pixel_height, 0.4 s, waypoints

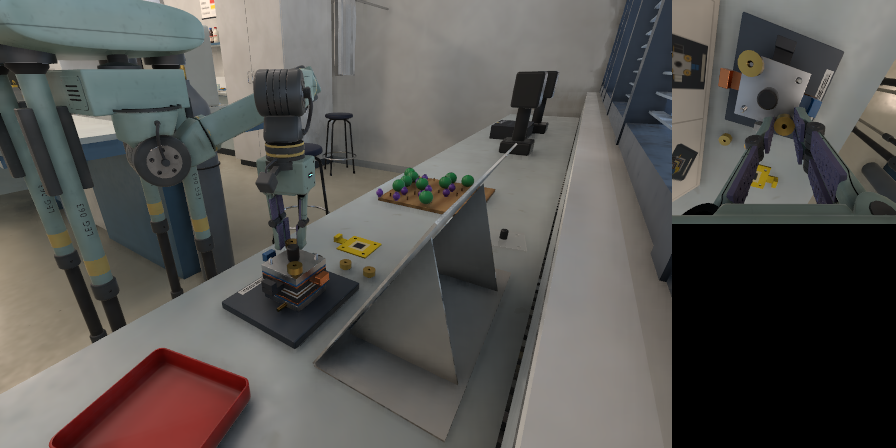R -84 274 540, 0 100 0, -96 0 29, 24. Base. Camera 386, 0 42 91, 100 1 0

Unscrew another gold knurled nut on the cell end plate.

R291236113500396501496 B500500500
